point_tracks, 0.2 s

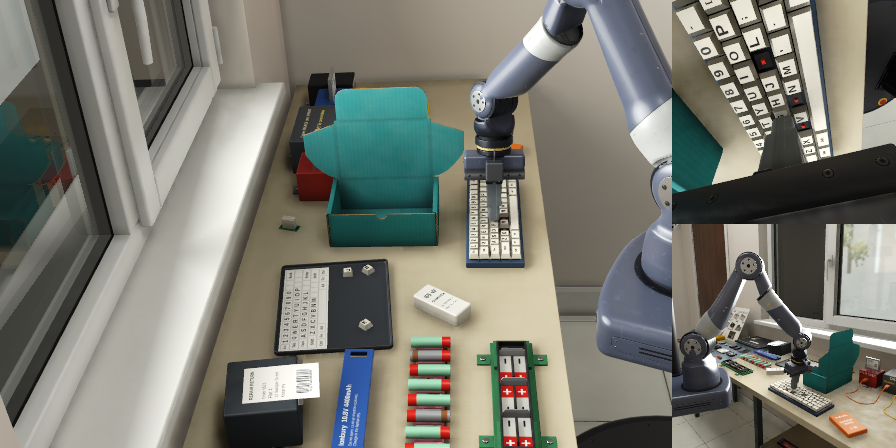R 301 -21 1845, 6 94 35, 99 -1 -13, 0. Base. Camera 1057, -9 -83 -54
0: (493.0, 151.4, 1.803)
1: (487.6, 212.0, 1.846)
2: (498.3, 211.9, 1.844)
base: (0.000, 0.000, 0.000)

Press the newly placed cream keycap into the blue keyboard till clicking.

0: (493.5, 151.7, 1.803)
1: (488.0, 212.3, 1.846)
2: (498.8, 212.2, 1.844)
